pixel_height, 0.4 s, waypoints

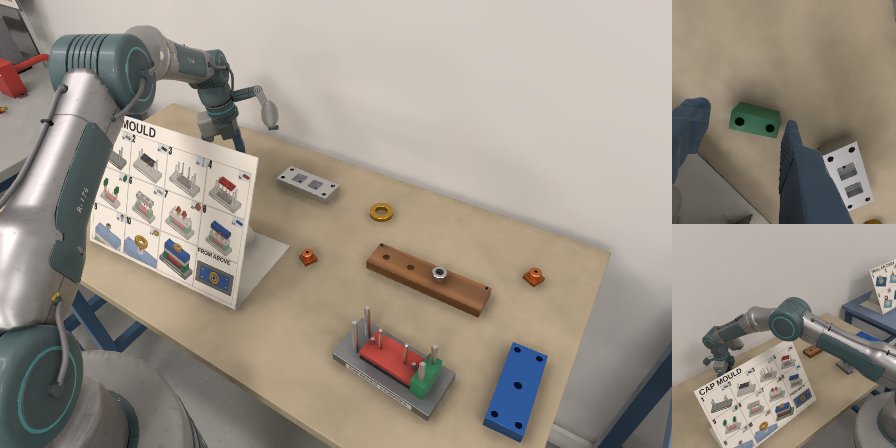R -275 699 967, 10 100 2, 97 -10 23, 77. Base. Camera 758, -4 69 72, 100 6 0

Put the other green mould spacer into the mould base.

R241169035500500500500 B500500500
